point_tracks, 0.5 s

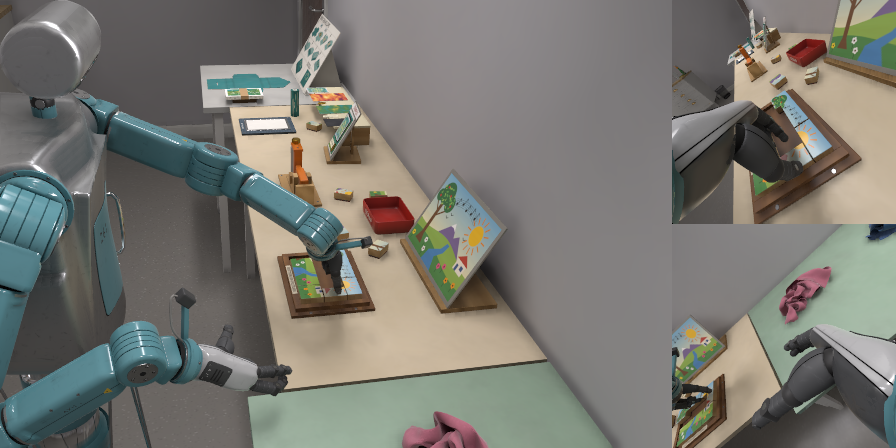R -130 208 1064, 25 -9 96, 80 58 -15, 96, tips 15 -12 123, 21 106 124, 4 106 125. L -1 126 1439, 18 85 50, 19 47 -86, 23, tips 15 -21 124, 15 -73 125, 6 -43 73. Base. Camera 842, 3 -88 -47
0: (224.5, 374.1, 0.949)
1: (227.1, 329.5, 1.073)
2: (283.1, 372.9, 1.055)
3: (0.015, -0.012, 0.123)
4: (0.021, 0.106, 0.124)
5: (0.004, 0.106, 0.125)
10: (324.5, 234.3, 1.379)
11: (336.4, 285.6, 1.420)
12: (332.8, 275.0, 1.457)
13: (0.015, -0.021, 0.124)
14: (0.015, -0.073, 0.125)
15: (0.006, -0.043, 0.073)
base: (0.000, 0.000, 0.000)

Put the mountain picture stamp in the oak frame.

0: (224.4, 374.0, 0.949)
1: (227.0, 329.5, 1.073)
2: (283.0, 372.9, 1.055)
10: (342.8, 204.8, 1.472)
11: (355.7, 256.6, 1.497)
12: (358.5, 243.2, 1.550)
13: (0.015, -0.008, 0.124)
14: (0.015, -0.084, 0.125)
15: (0.006, -0.043, 0.074)
